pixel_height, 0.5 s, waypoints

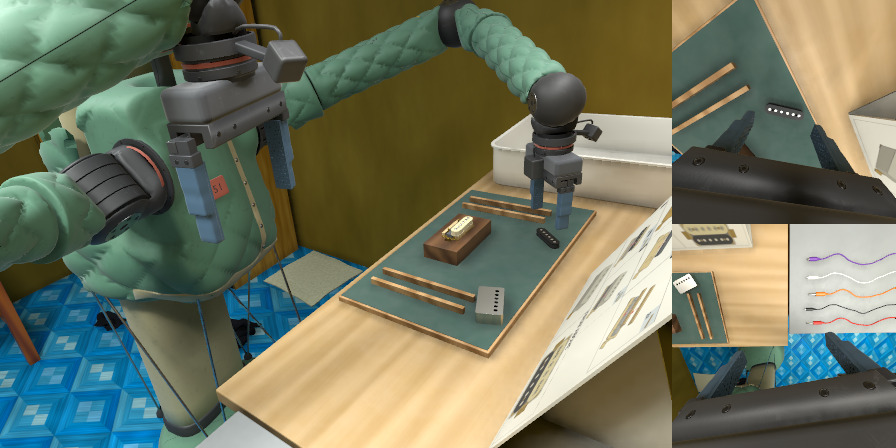R -109 186 448, 0 100 0, -47 0 -88, 110. L 336 443 834, 0 100 1, 14 1 -99, 79. Camera 515, -6 45 89, 99 13 0

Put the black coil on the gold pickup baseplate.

R249199329500500500500 L547233026499500500500
